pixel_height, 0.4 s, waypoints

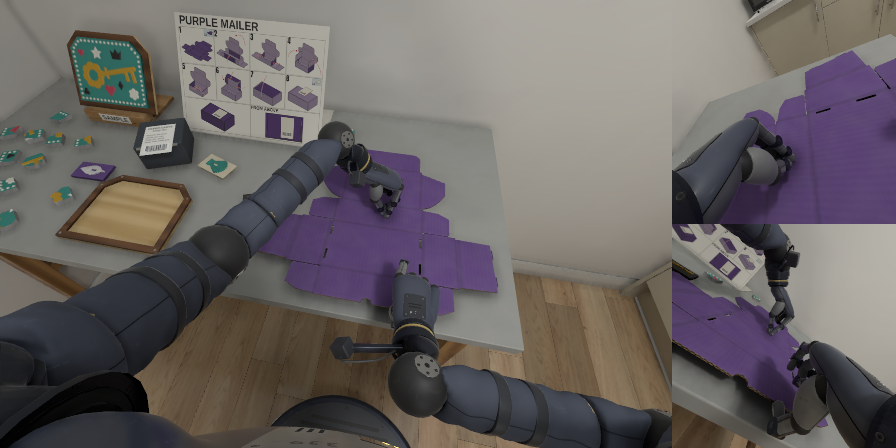R 121 568 244, 8 91 41, 17 -42 89, 31, tips 17 14 107, 16 78 108, 6 44 74, -10 40 66, -22 39 60. L 116 587 462, 5 98 -18, -98 2 -18, 0, tips 16 -46 122, 24 -49 125, 5 -44 122, -10 -43 56, -22 -42 51. Base. Camera 602, 0 81 59, 100 0 0

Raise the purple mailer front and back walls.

R402275077503500499497t498504498i500501501m500500500r500500500l501499500 L381214003498499502500t504471483i495517492m499510494r500500500l500500500 B500500500
